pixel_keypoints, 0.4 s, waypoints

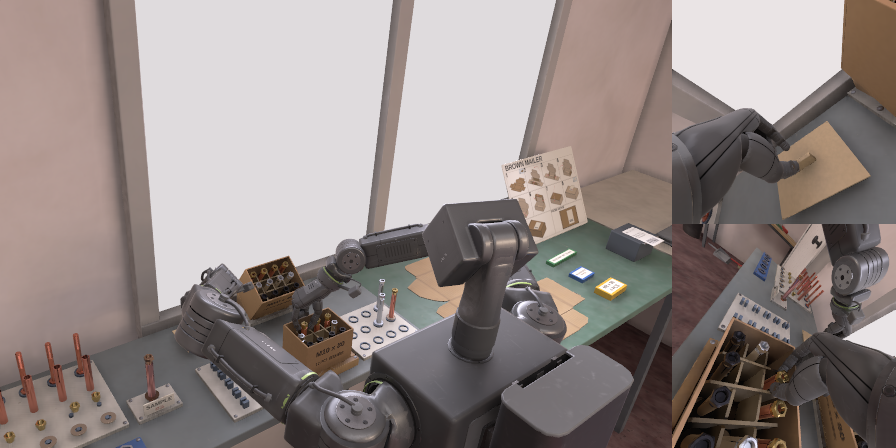R -73 240 1383, -10 89 45, -96 4 -29, 6, tips 13 27 104, 13 54 105, 5 38 53, -9 35 47, -18 35 43. L -327 229 1424, -14 84 53, 67 47 -57, 9, tips 13 -24 105, 13 -54 106, 6 -36 63, -8 -34 56, -18 -33 50. Base. Camera 952, 8 -88 -46

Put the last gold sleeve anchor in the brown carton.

R478559490481624491467626489t500495500i500502500m500498505r500498504l501498504 L366581500t500500500i500500500m500500500r499500500l500500500 B500500500
